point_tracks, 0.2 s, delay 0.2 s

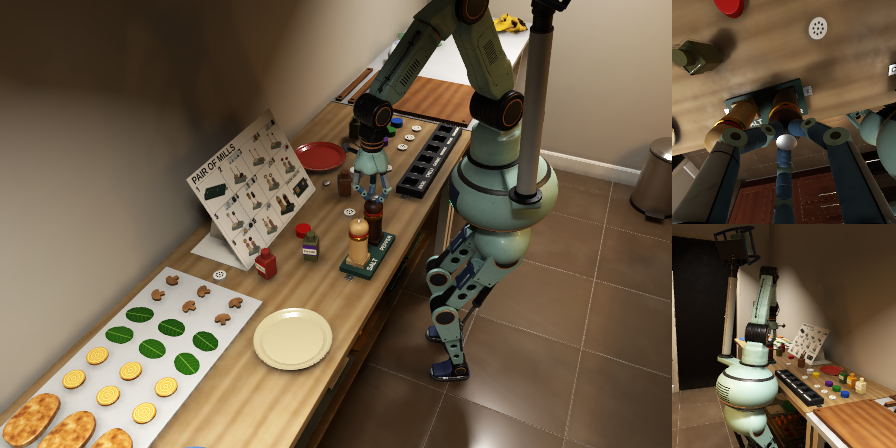R 94 -79 1561, 1 78 62, 95 -20 24, 18, tips 0 -10 146, 12 8 146, -23 14 146. Base. Camera 1088, -1 -78 -63
0: (370.8, 156.1, 1.486)
1: (363.0, 195.3, 1.556)
2: (376.2, 192.6, 1.565)
3: (0.000, -0.010, 0.146)
4: (0.012, 0.008, 0.146)
5: (-0.023, 0.014, 0.146)
base: (0.000, 0.000, 0.000)

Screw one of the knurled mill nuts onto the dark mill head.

0: (372.5, 155.1, 1.490)
1: (367.1, 192.0, 1.568)
2: (375.4, 193.6, 1.562)
3: (-0.001, -0.005, 0.144)
4: (0.004, 0.006, 0.142)
5: (-0.011, 0.007, 0.141)
